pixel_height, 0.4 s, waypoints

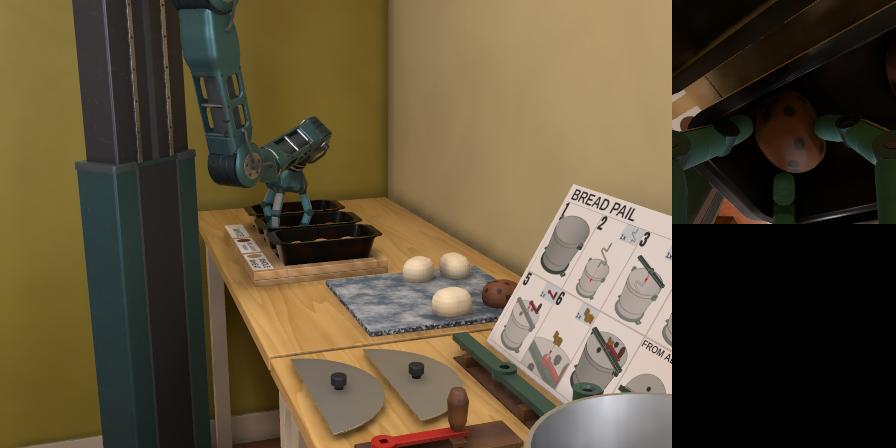R -134 466 1806, -13 99 -7, 72 4 -69, 56, tips 0 -37 152, 32 18 153, -31 18 152. Base. Camera 529, 0 24 97, 100 1 0

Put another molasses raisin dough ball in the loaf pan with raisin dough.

R283210109500502500516t500494500i505503500m493504500 B500500500
